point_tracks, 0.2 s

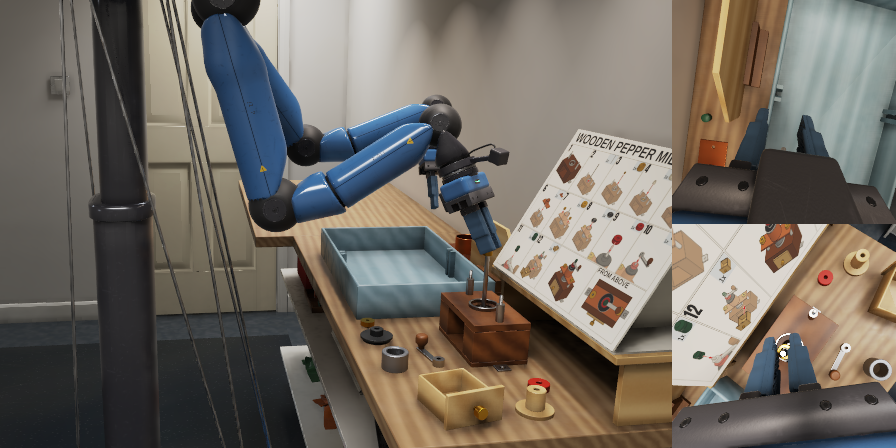R 264 35 1247, 37 93 -6, -57 17 -81, 15. L 250 -48 1669, 6 98 -17, -98 2 -19, 36. Base. Camera 505, 2 -97 -23
0: (461.3, 179.2, 1.255)
1: (491.7, 241.5, 1.261)
2: (483.7, 245.4, 1.233)
10: (439.0, 151.9, 1.690)
11: (431.7, 202.3, 1.664)
12: (454.7, 201.9, 1.674)
base: (0.000, 0.000, 0.000)

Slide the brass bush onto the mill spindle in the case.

0: (459.7, 194.3, 1.261)
1: (488.2, 257.1, 1.262)
2: (483.6, 259.6, 1.246)
10: (439.0, 151.9, 1.690)
11: (431.7, 202.4, 1.664)
12: (454.7, 201.9, 1.674)
